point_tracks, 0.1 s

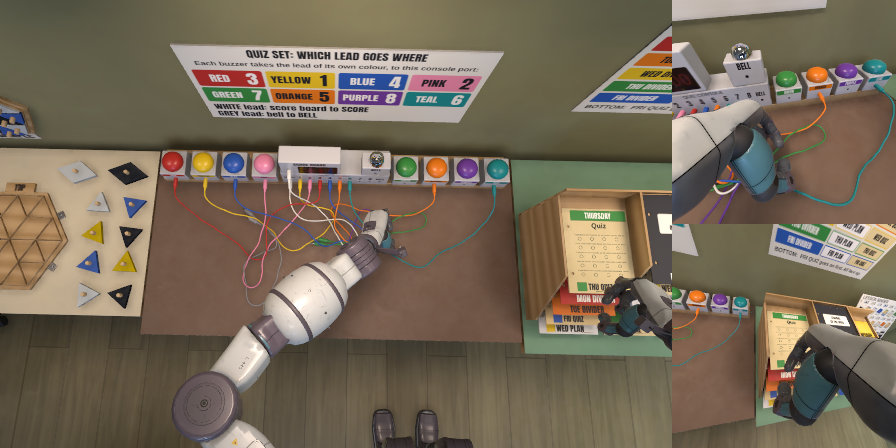R 575 187 878, -25 37 89, 49 -75 45, 10, tips 24 37 133, 26 80 135, 9 54 92. L 159 35 1189, 43 31 85, 9 92 -38, 11, tips 24 -36 133, 26 -80 135, 9 -55 93. Base. Camera 1236, 1 -22 -98
0: (654.8, 298.2, 0.770)
1: (600.5, 315.6, 0.871)
2: (603.2, 303.9, 0.884)
3: (0.024, 0.037, 0.133)
4: (0.026, 0.080, 0.135)
5: (0.009, 0.054, 0.092)
10: (375.2, 222.5, 1.087)
11: (390.3, 240.0, 1.183)
12: (388.9, 230.2, 1.194)
13: (0.024, -0.036, 0.133)
14: (0.026, -0.080, 0.135)
15: (0.009, -0.055, 0.093)
base: (0.000, 0.000, 0.000)

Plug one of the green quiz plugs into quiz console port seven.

0: (654.7, 298.1, 0.771)
1: (600.5, 315.6, 0.872)
2: (603.2, 303.9, 0.885)
5: (0.009, 0.055, 0.092)
10: (371.6, 223.1, 1.091)
11: (386.9, 240.9, 1.187)
12: (385.6, 231.0, 1.199)
14: (0.026, -0.081, 0.136)
